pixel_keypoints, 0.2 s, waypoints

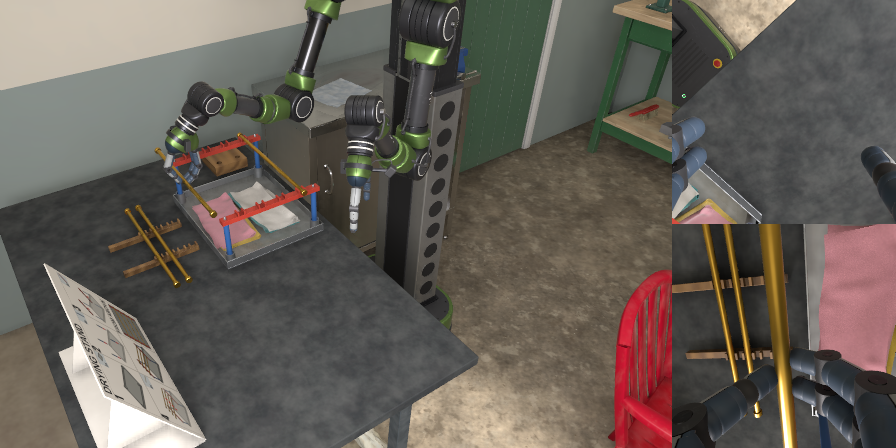R -428 -129 1676, -10 84 54, 82 -24 52, 6, tips 0 -12 144, 12 11 147, -12 11 147. L 53 -35 1433, 0 80 60, -18 59 -78, 113, tips 0 66 146, 12 -64 146, -12 -64 147. Base. Camera 1918, 0 -80 -61

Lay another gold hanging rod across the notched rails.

R361364512359423513365421510t500514493i500487495m500486494 L522413500516502500525454500t500499500i500500500m500500500 B500500500
